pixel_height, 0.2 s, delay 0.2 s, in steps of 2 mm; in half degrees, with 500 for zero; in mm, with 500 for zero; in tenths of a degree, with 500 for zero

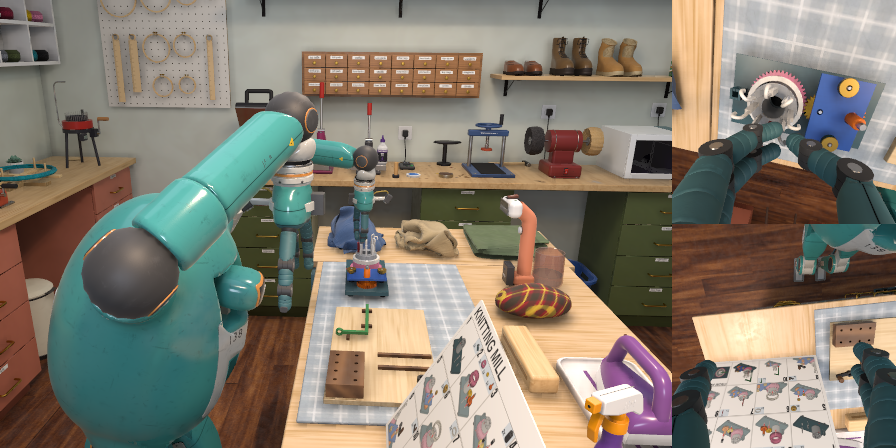R -59 322 741, 0 100 0, 9 0 100, 126, tips 0 -75 146, 12 74 147, -12 74 147. L 80 515 1498, -2 100 8, 11 9 -99, 4, tips 0 11 146, 12 -10 147, -12 -10 147. Base. Camera 1540, 0 30 95, 100 -1 0

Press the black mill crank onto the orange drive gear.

R293278609 L361230521500500500508t500504500i500496500m500496500 B500500500
